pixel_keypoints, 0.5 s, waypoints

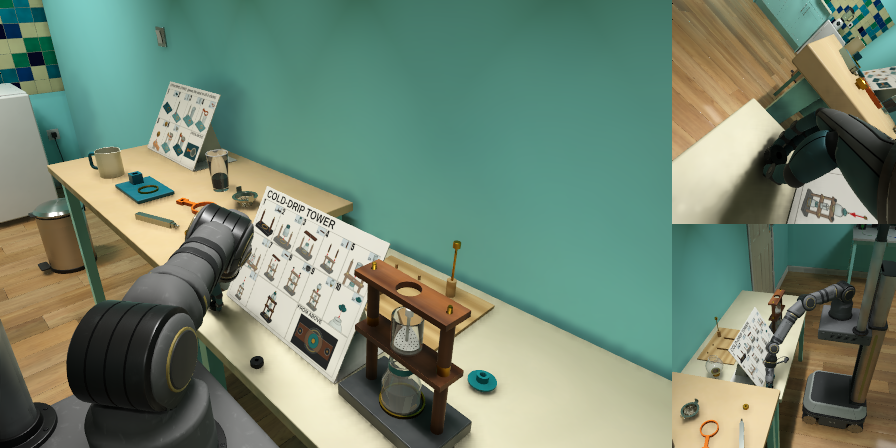R -300 196 1188, 1 90 44, -67 -32 67, 21, tips 13 20 105, 18 54 106, 4 54 106. Base. Camera 708, -1 -90 -44

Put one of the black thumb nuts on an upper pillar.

R371539490381607495376600486t501512497i499492497m500497498 B500500500
